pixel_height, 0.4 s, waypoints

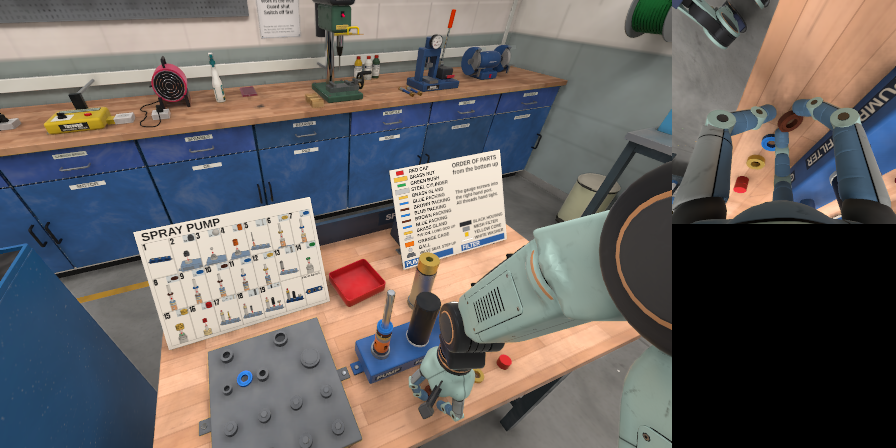R 205 659 262, 0 100 1, -34 -1 94, 27, tips 0 -19 144, 21 7 145, -21 9 146. Base. Camera 669, 0 62 78, 100 0 0

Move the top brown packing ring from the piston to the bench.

R435395005500500500485t500500500i491500497m508499498 B500500500
